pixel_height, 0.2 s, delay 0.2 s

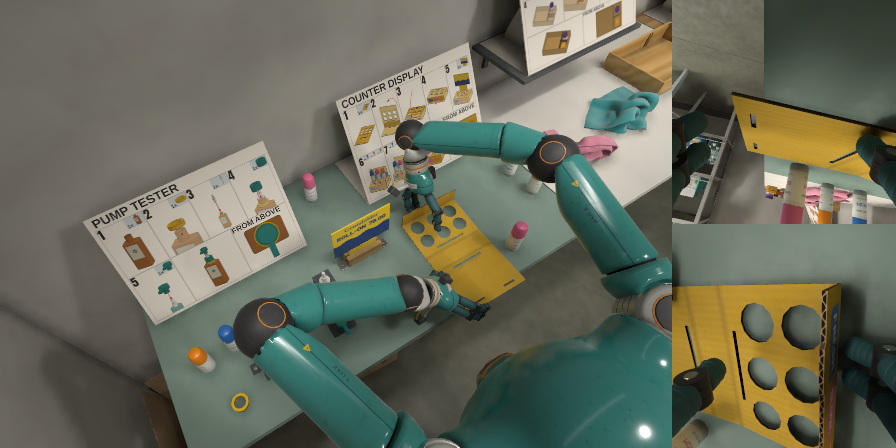R 168 899 628, 19 92 -34, -45 39 80, 81, tips 0 -49 146, 12 48 146, -12 48 146. L 232 918 422, 65 70 30, -55 16 82, 102, tips 0 59 146, 12 -60 147, -12 -60 147. Base. Camera 945, -6 82 57, 100 7 0

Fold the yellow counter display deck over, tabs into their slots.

R425220038498500499501t500500500i500500500m500500500 L462294019496500499505t500504499i500500500m500500500 B500500500
